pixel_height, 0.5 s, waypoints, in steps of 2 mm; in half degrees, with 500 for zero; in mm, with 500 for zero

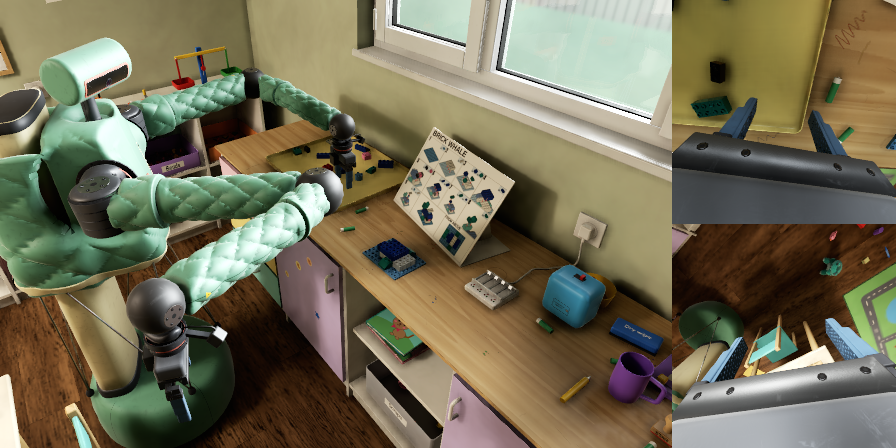R -302 754 554, 0 100 0, 24 0 -97, 110. L -1 899 1529, 0 100 1, 45 0 -89, 72. Camera 1712, -2 58 81, 100 3 0

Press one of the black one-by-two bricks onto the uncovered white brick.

R183386480 L331171394499505501500
